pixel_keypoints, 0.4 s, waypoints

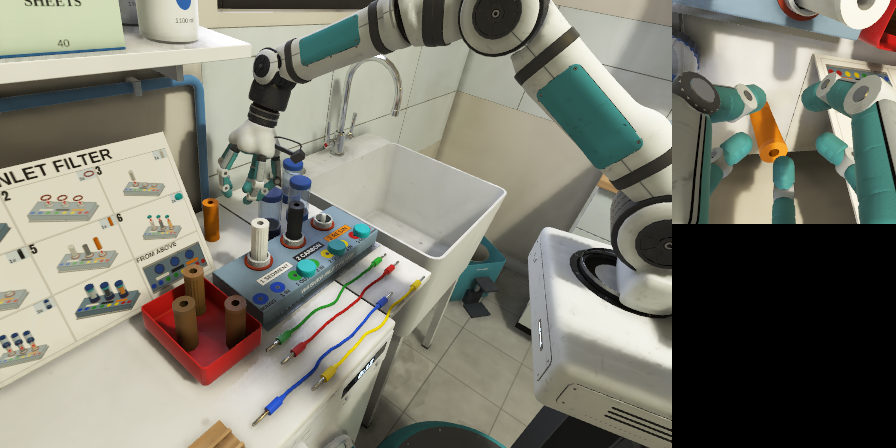R -199 -71 829, -34 88 34, -91 -22 -34, 52, tips 0 -34 147, 32 -11 147, 20 27 147, -20 27 147, -32 -11 146. Base. Camera 599, 14 -81 -57

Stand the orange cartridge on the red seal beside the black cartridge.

R393363553395447543365434555i500500500m500500500r500500500l500500500 B500500500
